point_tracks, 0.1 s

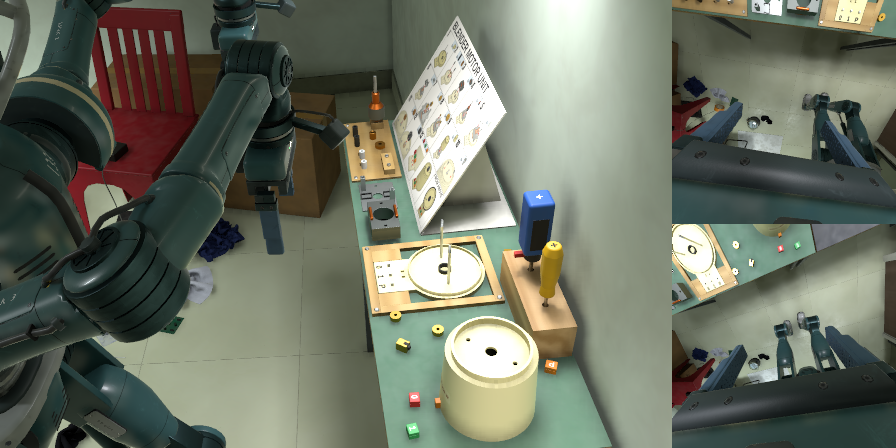R -72 -12 938, 7 77 63, -6 63 -77, 110. L -155 -243 1272, 7 77 63, -5 64 -77, 110. Base. Camera 1734, -7 -77 -63
0: (267.7, 135.1, 0.863)
1: (285.2, 183.9, 0.988)
2: (273.6, 246.7, 0.888)
10: (236.1, 20.1, 1.197)
11: (241.3, 103.6, 1.222)
12: (252.3, 67.5, 1.322)
base: (0.000, 0.000, 0.000)

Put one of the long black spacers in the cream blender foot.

0: (267.5, 134.9, 0.863)
1: (285.0, 183.8, 0.988)
2: (273.3, 246.5, 0.888)
10: (236.0, 20.1, 1.197)
11: (241.2, 103.6, 1.222)
12: (252.1, 67.5, 1.322)
base: (0.022, 0.029, 0.014)
